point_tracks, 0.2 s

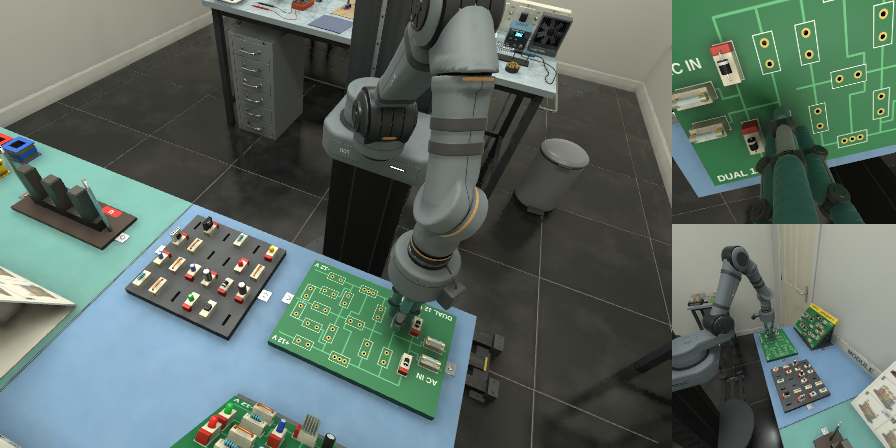R 120 176 699, -9 67 74, -99 3 -15, 19. Base. Camera 1466, 9 -67 -73
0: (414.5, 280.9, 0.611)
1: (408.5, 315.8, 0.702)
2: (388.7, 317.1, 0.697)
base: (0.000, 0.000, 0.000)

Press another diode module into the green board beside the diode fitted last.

0: (412.7, 284.3, 0.619)
1: (402.4, 318.8, 0.708)
2: (392.2, 319.5, 0.705)
